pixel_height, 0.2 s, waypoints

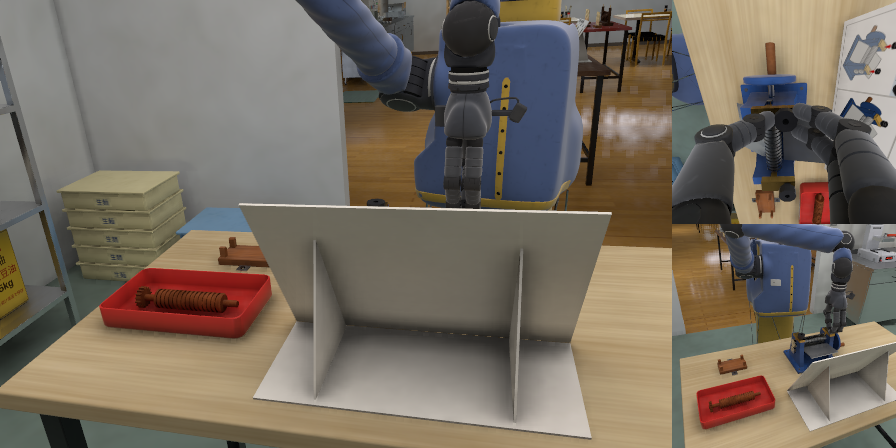R 191 320 855, 0 100 0, -33 0 -94, 21, tips 0 -23 177, 15 20 177, -15 21 177. Camera 492, -3 38 93, 100 7 0

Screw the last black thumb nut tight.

R465199171500473500505t500498500i500504500m500503500
